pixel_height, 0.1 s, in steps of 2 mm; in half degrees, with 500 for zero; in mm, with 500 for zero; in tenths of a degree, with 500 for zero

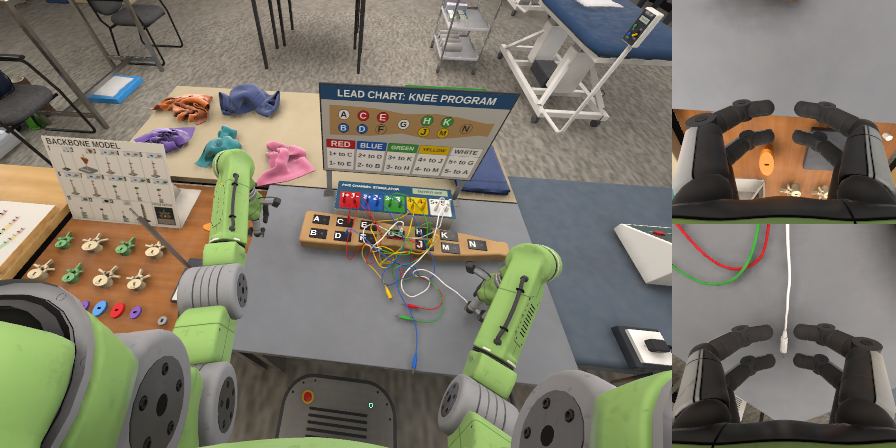R 395 741 246, 0 100 0, 67 0 75, 19, tips 18 -18 131, 18 17 131, -18 18 131, -18 -18 131. L -242 694 476, 0 100 0, -5 0 -100, 19, tips 18 17 130, 18 -18 131, -18 -18 131, -18 18 131. Base. Camera 1539, 0 82 58, 100 0 0

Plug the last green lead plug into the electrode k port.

R478301405501504500499t500500500i500500500m500500500r500500500 L258226423t500500500i500500500m500500500r500500500 B500500500
